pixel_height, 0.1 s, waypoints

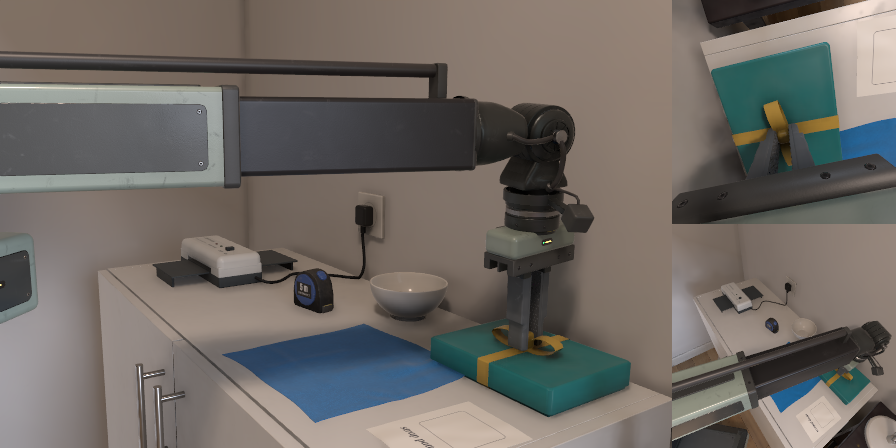R 241 279 781, 3 100 8, -83 6 -55, 16. Camera 330, 0 17 99, 100 0 0

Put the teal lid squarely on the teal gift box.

R525335052500500500519
